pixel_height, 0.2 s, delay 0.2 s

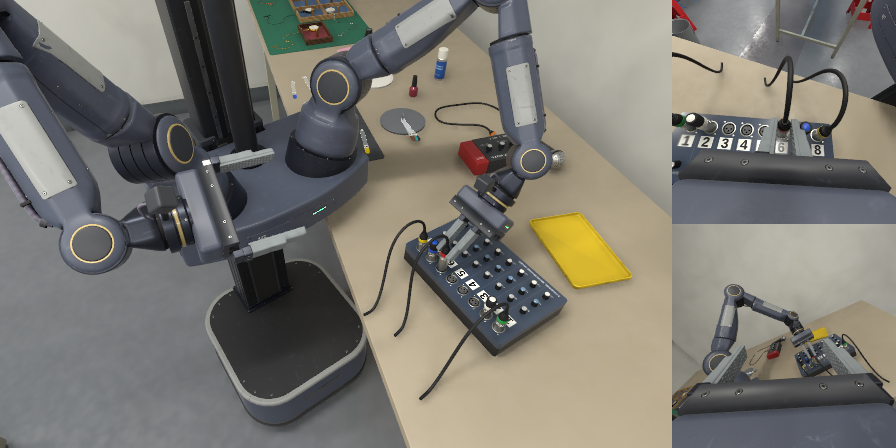R -81 394 426, 90 7 44, 37 41 -83, 110. L 209 664 552, -60 72 -36, -51 0 86, 17. Base. Camera 768, -1 73 69, 100 2 0

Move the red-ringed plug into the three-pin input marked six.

R279193375 L446252096500500500483 B500500500
